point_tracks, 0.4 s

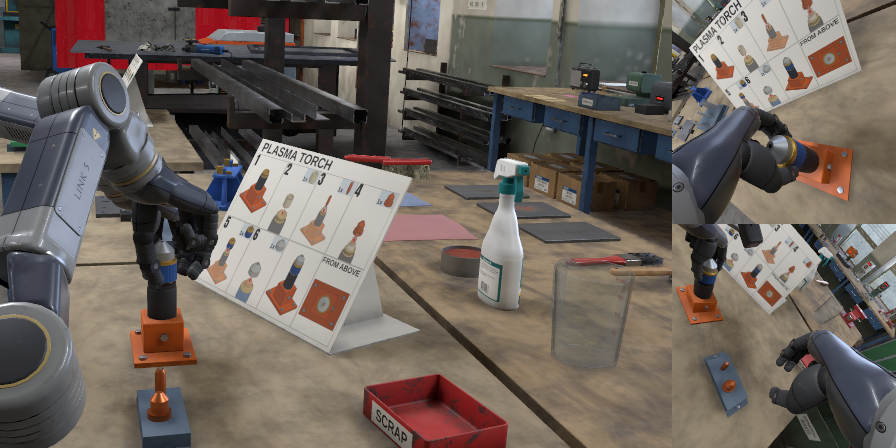R -187 54 1005, -1 96 28, 64 -20 74, 31, tips 15 24 124, 24 70 125, 6 70 125, -10 40 66, -21 39 60. L -261 63 1308, -4 97 24, -56 18 -81, 34, tips 14 -21 124, 25 -71 125, 6 -70 125, -10 -42 56, -22 -42 51. Base. Camera 527, 4 -97 -25
0: (167.7, 167.4, 0.972)
1: (154.2, 275.3, 0.987)
2: (188.6, 264.5, 1.024)
3: (0.015, 0.024, 0.124)
4: (0.024, 0.070, 0.125)
5: (0.006, 0.070, 0.125)
6: (-0.010, 0.040, 0.066)
7: (-0.021, 0.039, 0.060)
10: (159.5, 186.7, 1.279)
11: (146.9, 269.5, 1.286)
12: (173.2, 261.5, 1.330)
13: (0.014, -0.021, 0.124)
14: (0.025, -0.071, 0.125)
15: (0.006, -0.070, 0.125)
16: (-0.010, -0.042, 0.056)
17: (-0.022, -0.042, 0.051)
base: (0.000, 0.000, 0.000)

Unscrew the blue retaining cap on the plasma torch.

0: (168.3, 167.7, 0.972)
1: (154.7, 275.6, 0.986)
2: (189.2, 264.8, 1.024)
3: (0.015, 0.024, 0.125)
5: (0.006, 0.070, 0.126)
6: (-0.010, 0.041, 0.066)
10: (160.1, 186.8, 1.277)
11: (158.1, 269.7, 1.287)
12: (163.6, 261.3, 1.327)
13: (0.014, -0.023, 0.124)
base: (0.000, 0.000, -0.001)
